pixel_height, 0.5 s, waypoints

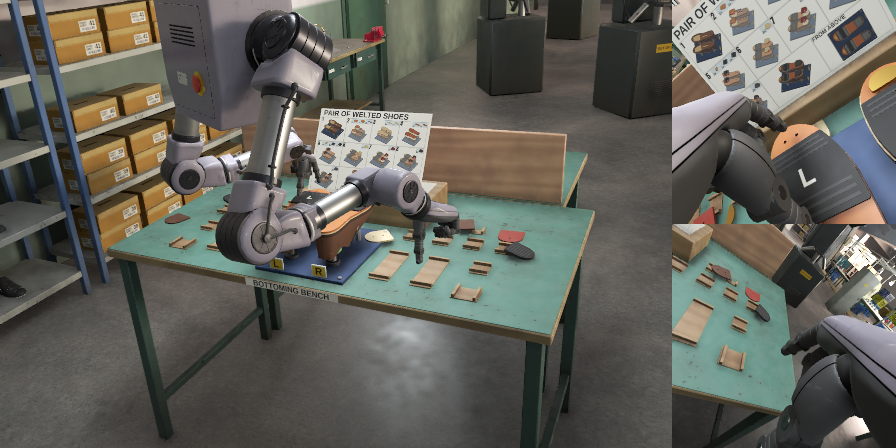R 177 617 1263, 13 99 8, 70 -15 69, 71, tips 16 -12 123, 26 105 125, 5 44 74, -11 40 66, -27 38 59. L -132 661 1826, 1 100 1, -41 2 -91, 70, tips 15 12 123, 26 -104 125, 5 -43 74, -11 -40 66, -27 -38 59. Base. Camera 837, -3 40 92, 100 7 0

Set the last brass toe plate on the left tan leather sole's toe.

R435244220500500500499t500500500i500500500m500500500r500500500l500500500 L304178195500500500499t501500500i500500500m500500500r500500500l500500500 B500500500
